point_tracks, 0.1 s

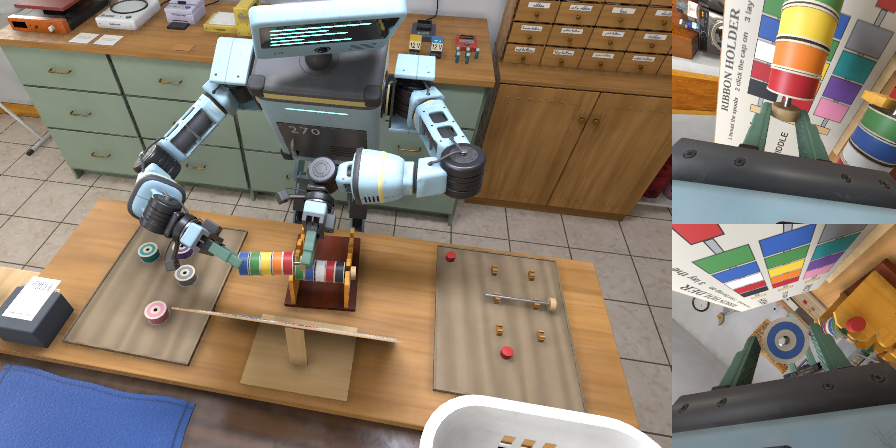R -207 84 951, 86 51 -8, 1 15 99, 62. L -63 82 953, -17 93 -32, 0 33 95, 30. Base. Camera 955, 0 -68 -73
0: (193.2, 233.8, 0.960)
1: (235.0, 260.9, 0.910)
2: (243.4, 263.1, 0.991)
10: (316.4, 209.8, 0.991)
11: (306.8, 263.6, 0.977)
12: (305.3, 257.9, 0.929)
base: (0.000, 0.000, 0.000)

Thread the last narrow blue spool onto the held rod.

0: (188.7, 230.9, 0.961)
1: (230.2, 257.8, 0.911)
2: (239.0, 260.2, 0.992)
10: (321.0, 209.9, 0.992)
11: (310.9, 262.0, 0.962)
12: (310.5, 259.7, 0.943)
